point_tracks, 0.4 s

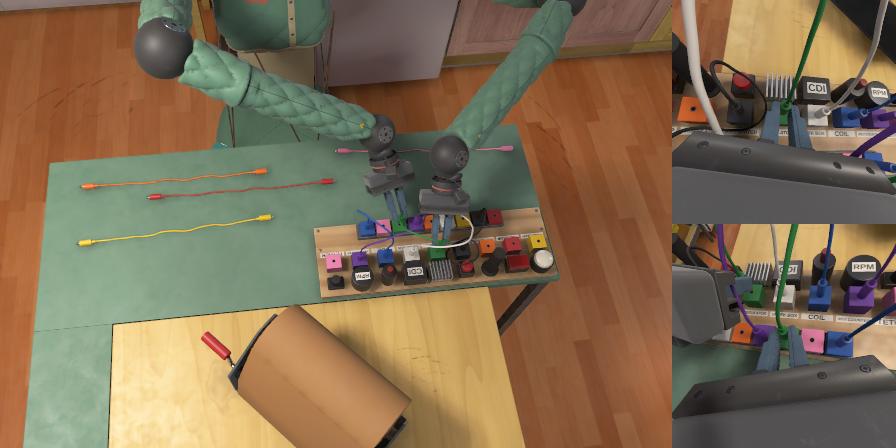R 153 -23 1542, 28 89 35, -91 37 -20, 13. L 246 41 1513, -5 94 32, -100 -5 -1, 13. Base. Camera 1451, 2 -44 -90
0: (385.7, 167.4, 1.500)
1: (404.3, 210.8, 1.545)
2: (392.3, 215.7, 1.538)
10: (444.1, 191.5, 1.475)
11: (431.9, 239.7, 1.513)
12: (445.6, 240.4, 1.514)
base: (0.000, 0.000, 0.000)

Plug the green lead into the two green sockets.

0: (385.4, 171.0, 1.512)
1: (401.6, 214.9, 1.556)
2: (394.3, 217.9, 1.552)
10: (443.5, 194.7, 1.487)
11: (434.0, 242.6, 1.525)
12: (442.5, 243.0, 1.526)
